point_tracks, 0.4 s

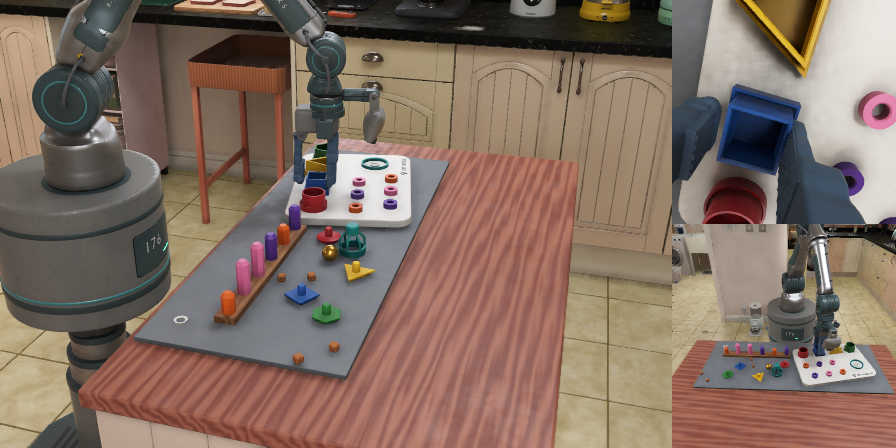R -18 -90 1581, 0 90 44, 100 3 -7, 45. Base. Camera 669, 0 -90 -44
0: (325.8, 120.1, 1.528)
1: (309.9, 177.4, 1.583)
2: (342.6, 178.3, 1.579)
base: (0.000, 0.000, 0.000)

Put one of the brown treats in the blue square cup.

0: (326.0, 117.3, 1.526)
1: (309.1, 174.7, 1.581)
2: (343.9, 175.6, 1.576)
